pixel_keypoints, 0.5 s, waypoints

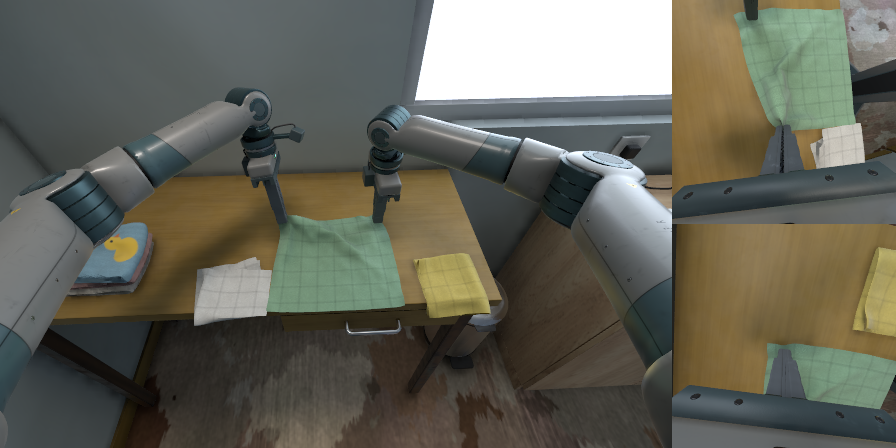R 106 -17 835, 0 65 76, 12 75 -65, 0. L -130 -17 783, 16 81 57, 6 57 -82, 2. Base. Head -3 49. Camera 1489, 0 -66 -75

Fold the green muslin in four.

R543444519537480535541509500 L431421501445491504445485497
